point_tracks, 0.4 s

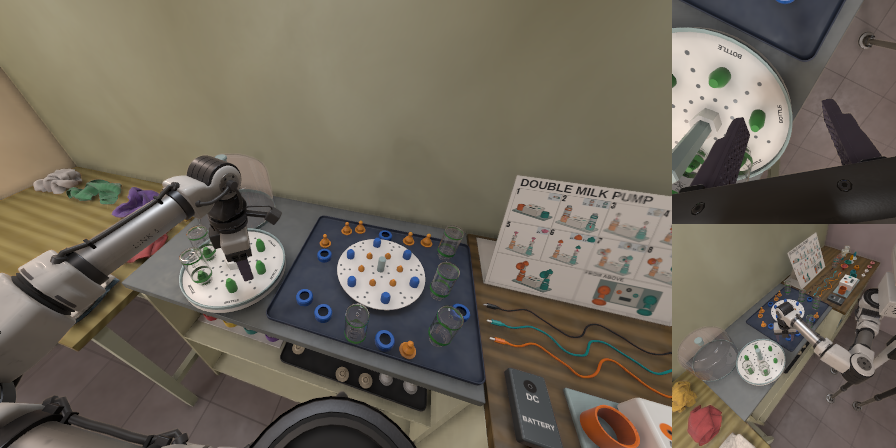R -207 89 569, -1 75 67, 36 62 -69, 66. Base. Camera 626, 0 -75 -66
0: (230.7, 222.8, 0.489)
1: (242.8, 248.7, 0.599)
2: (247.0, 276.3, 0.539)
base: (0.000, 0.000, 0.000)

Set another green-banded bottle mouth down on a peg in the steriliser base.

0: (276.8, 237.3, 0.468)
1: (279.7, 261.9, 0.577)
2: (291.5, 291.0, 0.519)
